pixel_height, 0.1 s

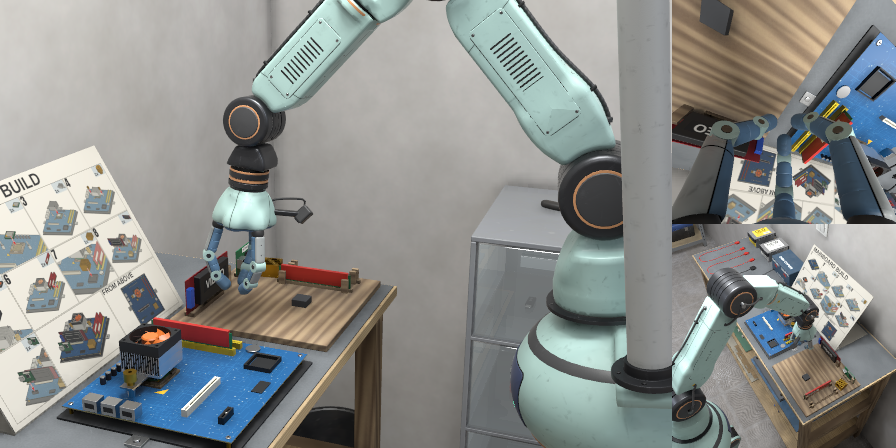R -150 516 1237, -13 99 -6, -36 -11 -93, 20, tips 0 -18 146, 15 9 147, -16 9 146. Base. Camera 605, 0 32 95, 100 0 0

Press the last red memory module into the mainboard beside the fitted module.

R260270089502499495501t500500500i500500500m501500500 B500500500
